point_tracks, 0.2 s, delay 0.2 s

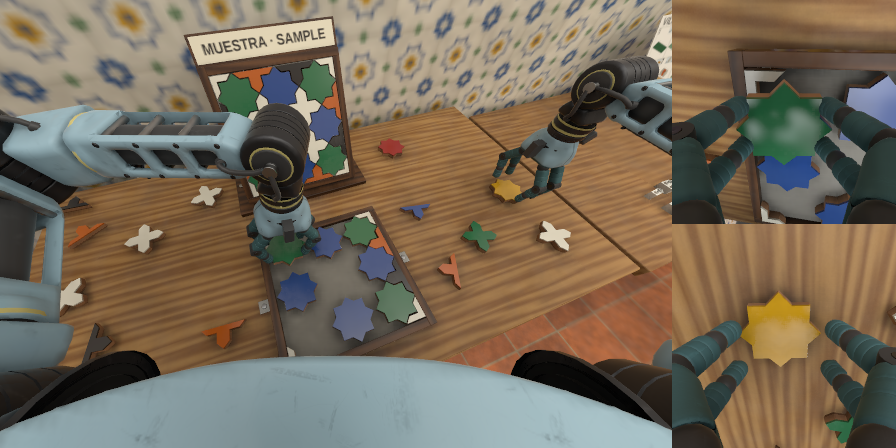R 427 -98 533, 0 54 84, 27 81 -52, 62, tips 19 -40 131, 19 39 131, -19 39 131, -19 -39 131. L -97 40 426, -15 57 81, 93 -19 31, 50, tips 19 33 131, 19 -33 131, -19 -33 131, -19 33 131. Base. Head 0 57. Camera 440, 0 -54 -84
0: (556.6, 138.6, 0.432)
1: (503.1, 169.9, 0.554)
2: (526.9, 194.7, 0.511)
3: (0.019, -0.040, 0.131)
4: (0.019, 0.039, 0.131)
5: (-0.019, 0.039, 0.131)
6: (-0.019, -0.039, 0.131)
10: (281.2, 203.6, 0.329)
11: (302.1, 240.2, 0.436)
12: (265.1, 248.2, 0.415)
13: (0.019, 0.033, 0.131)
14: (0.019, -0.033, 0.131)
15: (-0.019, -0.033, 0.131)
16: (-0.019, 0.033, 0.131)
base: (0.000, 0.000, 0.000)
head: (-0.001, 1.000)

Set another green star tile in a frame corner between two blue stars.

0: (551.0, 143.1, 0.444)
1: (499.9, 172.7, 0.567)
2: (522.9, 197.3, 0.524)
10: (283.2, 207.8, 0.339)
11: (298.8, 243.4, 0.445)
12: (270.5, 249.5, 0.427)
13: (0.019, 0.025, 0.129)
14: (0.019, -0.019, 0.128)
15: (-0.019, -0.020, 0.128)
16: (-0.019, 0.020, 0.128)
head: (-0.004, 1.000)
